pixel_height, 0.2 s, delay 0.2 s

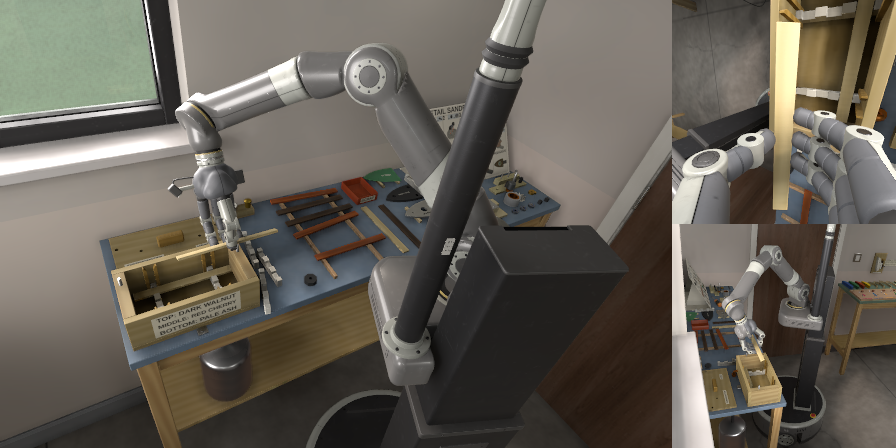R -180 681 743, 24 89 -39, -44 46 77, 18, tips 0 -22 175, 30 19 178, 0 19 178, -30 19 178. Base. Camera 866, 7 63 77, 99 -11 0

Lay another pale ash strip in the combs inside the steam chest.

R191253180490501494485t500507498i500497499m500497499r500497499 B500500500
